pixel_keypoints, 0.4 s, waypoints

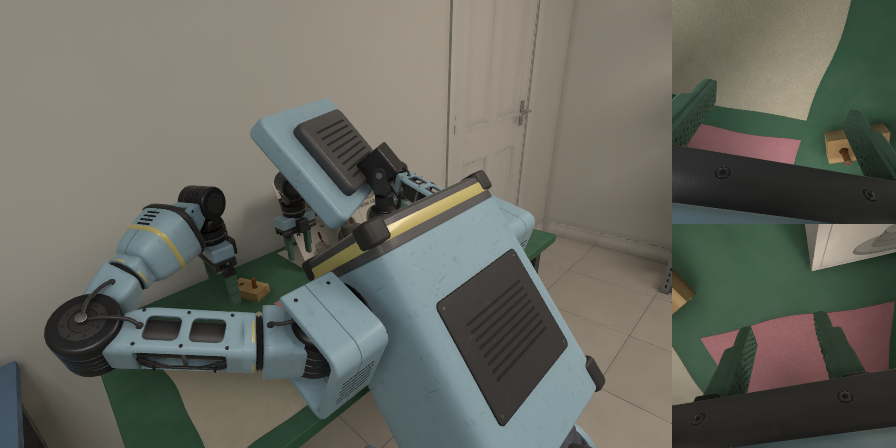R -105 82 1090, 9 91 40, 75 -33 57, 50. L -254 146 845, 10 91 40, -63 -25 74, 110. Base. Camera 1395, -9 -91 -40

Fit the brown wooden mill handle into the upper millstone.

R458484500 L376524500 B502509500
